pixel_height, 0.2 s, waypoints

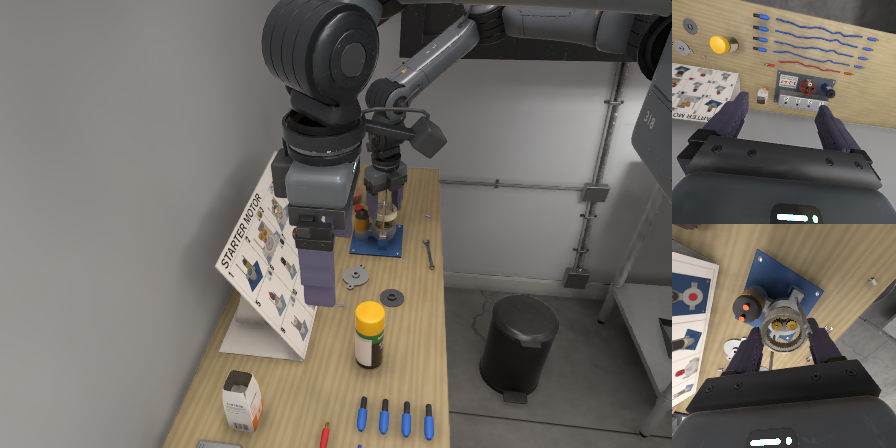R 101 693 976, 1 100 0, 87 0 50, 61. L -16 318 365, 0 100 0, -17 0 -99, 94. Base. Camera 797, -2 60 80, 100 3 0

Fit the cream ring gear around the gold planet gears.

R383212089501502501490 L329256479 B500500500
